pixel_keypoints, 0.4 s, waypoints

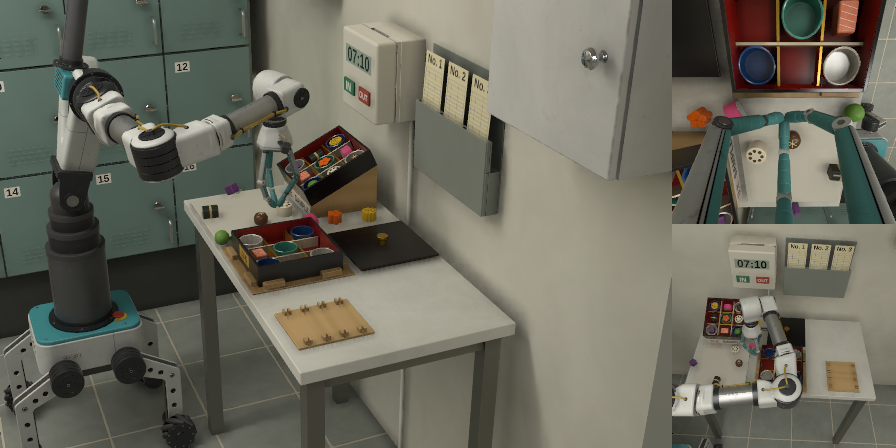R -147 -54 2347, 0 91 42, -99 -6 12, 1, tips 0 -7 200, 7 4 200, -5 3 200. Base. Camera 1047, 0 -90 -43

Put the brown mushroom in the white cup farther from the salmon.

R432385508436453508431453508t500507497i493496497m508495496 B500500500
